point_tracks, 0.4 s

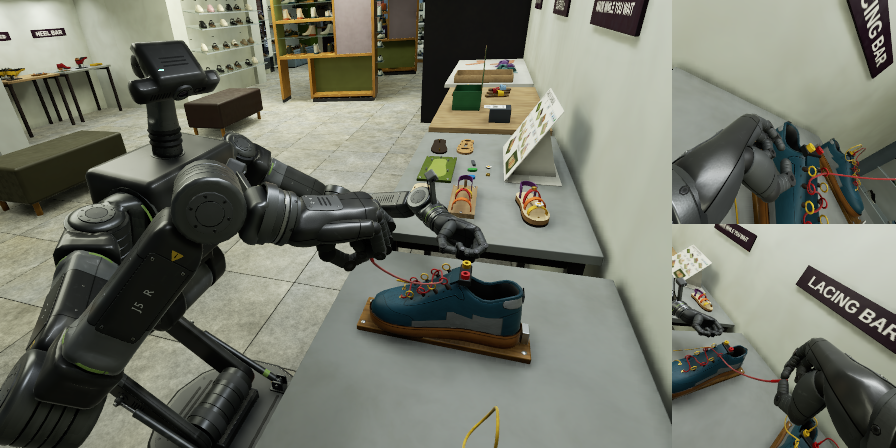R 49 45 512, 47 68 56, 84 -54 -6, 0, tips 18 37 106, 19 52 108, 6 44 65, -10 43 57, -21 41 52. L 259 67 831, -32 60 -73, -94 -11 32, 5, tips 18 -32 107, 18 -61 108, 6 -43 74, -10 -40 66, -22 -39 59. Base. Camera 607, -6 -88 -47
0: (328.3, 190.1, 0.444)
1: (366.9, 261.8, 0.512)
2: (380.1, 253.5, 0.511)
3: (0.018, 0.037, 0.106)
4: (0.019, 0.052, 0.108)
5: (0.006, 0.044, 0.065)
6: (-0.010, 0.043, 0.057)
7: (-0.021, 0.041, 0.052)
10: (463.9, 220.7, 0.919)
11: (452.9, 254.4, 0.835)
12: (465.2, 256.0, 0.827)
13: (0.018, -0.032, 0.107)
14: (0.018, -0.061, 0.108)
15: (0.006, -0.043, 0.074)
16: (-0.010, -0.040, 0.066)
17: (-0.022, -0.039, 0.059)
base: (0.000, 0.000, 0.000)

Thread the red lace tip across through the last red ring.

0: (350.4, 236.5, 0.524)
1: (384.3, 310.8, 0.557)
2: (395.7, 302.7, 0.560)
3: (0.019, 0.040, 0.105)
4: (0.020, 0.049, 0.106)
10: (463.8, 220.5, 0.919)
11: (452.8, 254.2, 0.835)
12: (465.2, 255.9, 0.827)
13: (0.018, -0.033, 0.107)
14: (0.018, -0.062, 0.108)
16: (-0.010, -0.040, 0.065)
